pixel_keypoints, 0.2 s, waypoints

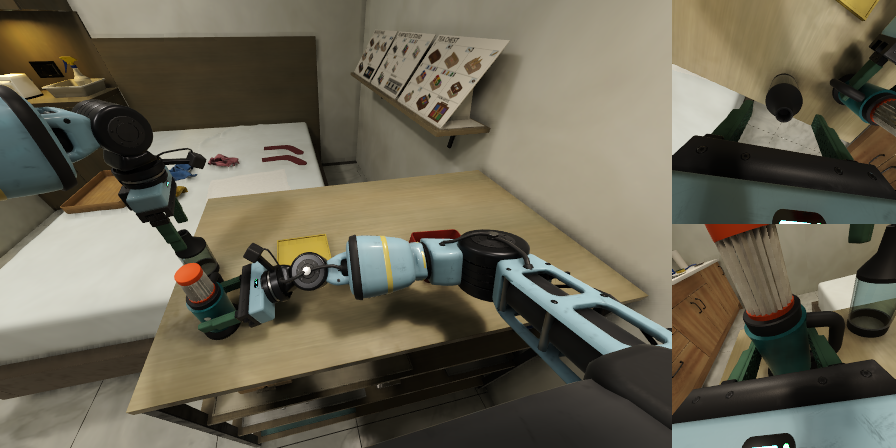R -241 163 432, -94 35 2, -23 -65 73, 61. L -327 14 469, 0 74 67, 42 61 -67, 83. Base. Camera 468, 0 -74 -67

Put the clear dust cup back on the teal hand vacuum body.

R433592499372649513379601489 L327471590354557586355514565 B500500500
